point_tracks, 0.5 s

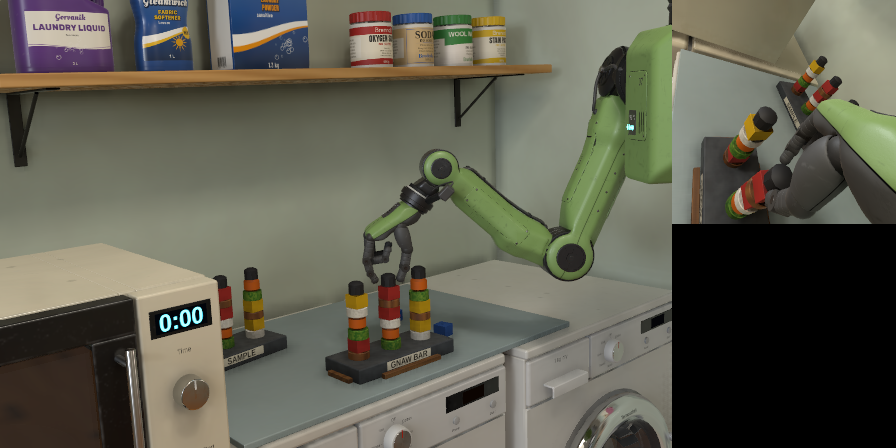R 96 96 1378, 5 98 17, -100 6 -4, 19, tips 15 24 124, 16 71 125, 6 44 71, -10 41 66. Base. Camera 508, -5 -98 -17
0: (383.8, 211.0, 1.357)
1: (396.8, 274.1, 1.378)
2: (376.1, 275.4, 1.377)
3: (0.015, 0.024, 0.124)
4: (0.016, 0.071, 0.125)
5: (0.006, 0.044, 0.071)
6: (-0.010, 0.041, 0.066)
base: (0.000, 0.000, 0.000)

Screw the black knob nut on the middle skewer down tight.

0: (388.2, 213.0, 1.341)
1: (397.2, 273.6, 1.382)
2: (377.4, 275.8, 1.373)
3: (0.014, 0.023, 0.125)
4: (0.015, 0.070, 0.125)
5: (0.006, 0.044, 0.074)
6: (-0.010, 0.041, 0.065)
